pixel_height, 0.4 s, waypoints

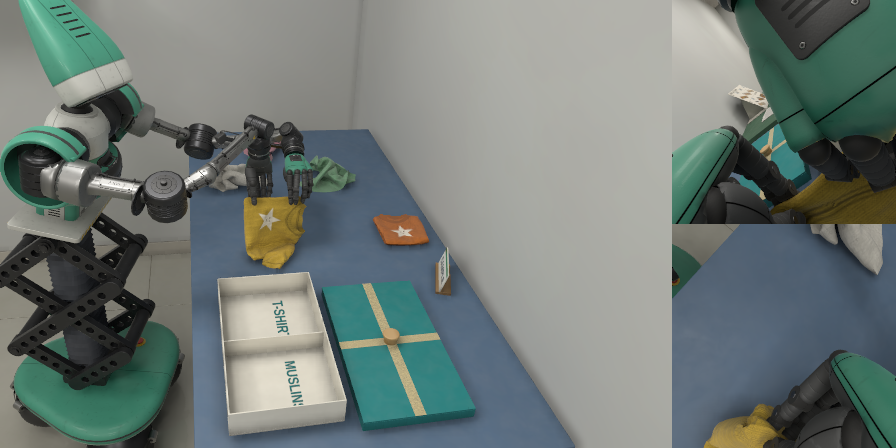R -177 837 1471, 9 88 -47, -16 48 86, 2, tips 14 32 125, 22 50 125, 3 50 126, -13 48 122, -28 49 109. L -67 837 1488, 9 88 -47, -17 47 86, 1, tips 16 -35 125, 22 -52 126, 8 -51 126, -13 -47 122, -27 -49 109. Base. Camera 990, 4 52 85, 100 -7 0

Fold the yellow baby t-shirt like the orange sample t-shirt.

R253202133493500498498t507545476i497476487m503486492r500499500 L291202132492499498499t505457476i496527486m497514492r500500500l499500500 B500500500
